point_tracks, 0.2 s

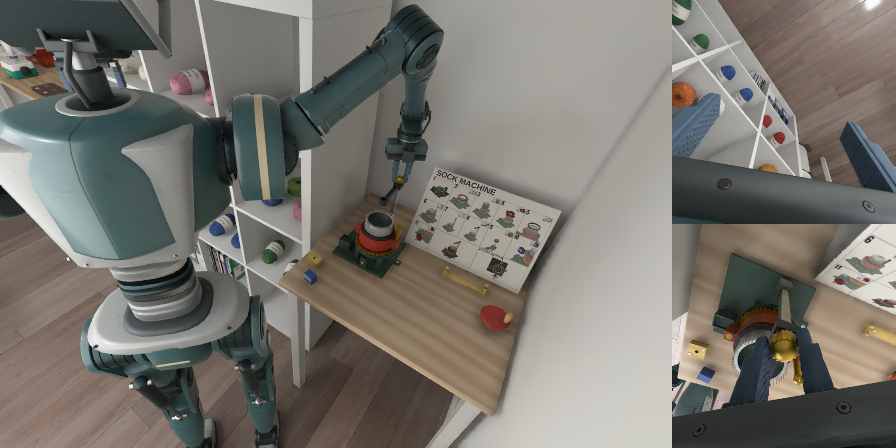R 195 -141 994, -6 75 65, 100 3 6, 24. L -632 -347 874, -6 76 65, -98 9 -19, 110. Base. Camera 801, 6 -76 -65
0: (406.8, 140.5, 0.915)
1: (391.8, 176.5, 0.993)
2: (406.0, 177.0, 0.995)
10: (78.7, 43.6, 0.795)
11: (71.7, 93.8, 0.862)
12: (125.7, 93.2, 0.886)
base: (0.000, 0.000, 0.000)

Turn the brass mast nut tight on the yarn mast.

0: (406.6, 140.8, 0.916)
1: (389.3, 176.7, 0.993)
2: (408.3, 177.3, 0.996)
10: (78.8, 43.6, 0.795)
11: (71.8, 93.8, 0.862)
12: (125.8, 93.2, 0.886)
